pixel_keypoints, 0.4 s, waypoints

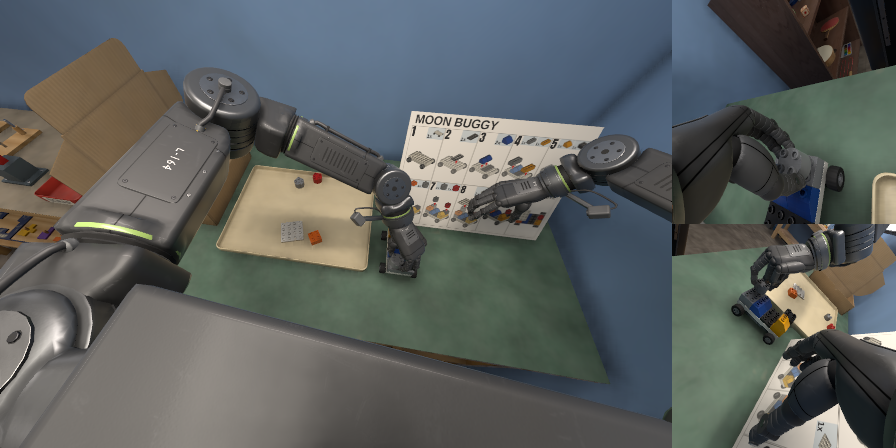R 374 -16 537, 1 52 86, -99 -10 7, 80, tips 13 -7 104, 18 85 106, 3 85 106, -11 86 102, -23 83 88. L 148 85 534, 1 51 86, -59 -69 41, 24, tips 13 -19 105, 20 -56 105, 5 -55 105, -9 -36 47, -18 -35 43. Camera 581, 0 -52 -86

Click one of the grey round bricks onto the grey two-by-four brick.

R690438500677491500631486501t500500500i500501500m500500500r500500500l500502499 L574522513556546506564561517t502473491i498513496m500512495r500500500l500500500
